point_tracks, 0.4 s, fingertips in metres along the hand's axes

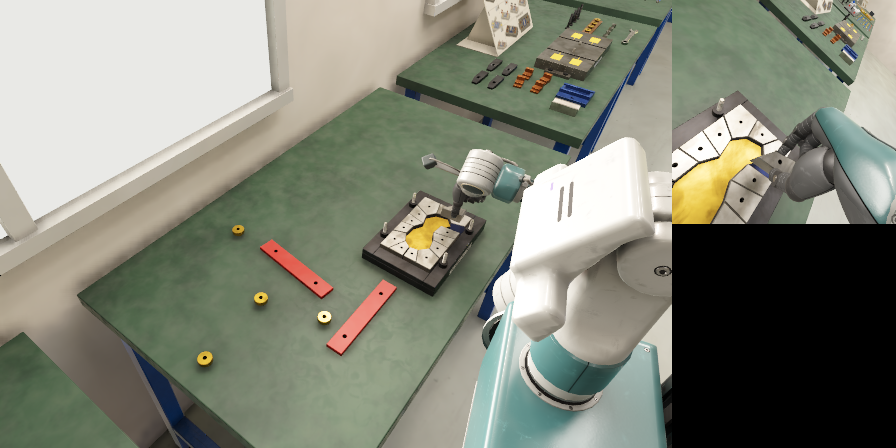R 286 -37 1121, -9 69 72, 39 -64 66, 8, tips 15 31 124, 16 63 125, 6 45 63, -10 42 56, -22 42 51. Base. Camera 1696, 2 -72 -69
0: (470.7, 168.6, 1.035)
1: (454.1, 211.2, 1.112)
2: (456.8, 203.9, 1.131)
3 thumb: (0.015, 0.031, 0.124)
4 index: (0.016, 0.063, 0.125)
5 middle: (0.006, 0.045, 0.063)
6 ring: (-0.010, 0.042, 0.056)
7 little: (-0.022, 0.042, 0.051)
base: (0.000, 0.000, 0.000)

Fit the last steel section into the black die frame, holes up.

0: (475.9, 166.9, 1.039)
1: (459.3, 208.3, 1.119)
2: (461.4, 203.3, 1.132)
3 thumb: (0.017, 0.050, 0.118)
4 index: (0.019, 0.045, 0.119)
6 ring: (-0.010, 0.042, 0.057)
7 little: (-0.021, 0.042, 0.051)
